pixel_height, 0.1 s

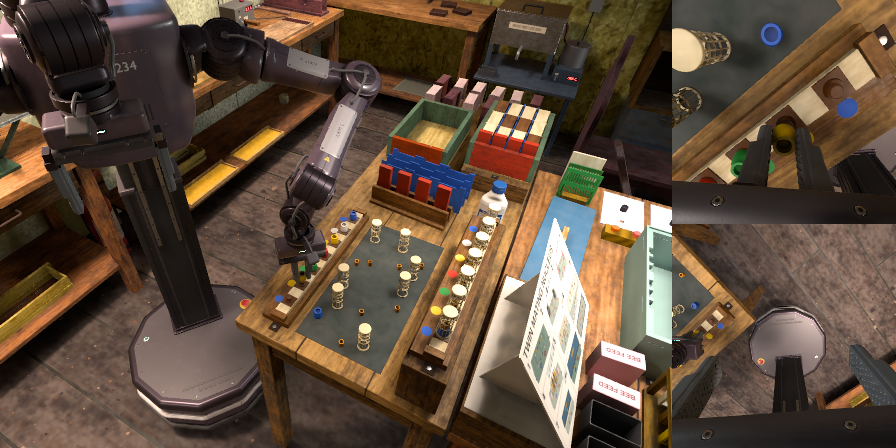R -286 369 464, 0 100 0, -90 0 -43, 110. L -70 797 686, 0 100 0, -96 0 -28, 19. Base. Camera 864, 1 68 74, 100 -2 0

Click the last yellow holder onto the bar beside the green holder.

R124191495500500500500 L300274063500500500490 B500500500
